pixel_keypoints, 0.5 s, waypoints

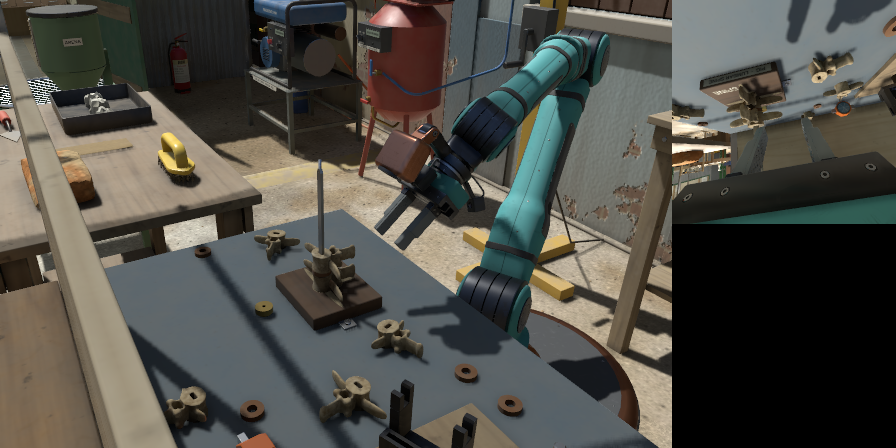R 91 15 940, -66 75 -4, 49 40 -77, 48. Camera 579, 0 -89 -46

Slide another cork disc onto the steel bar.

R663497384595576382627609376
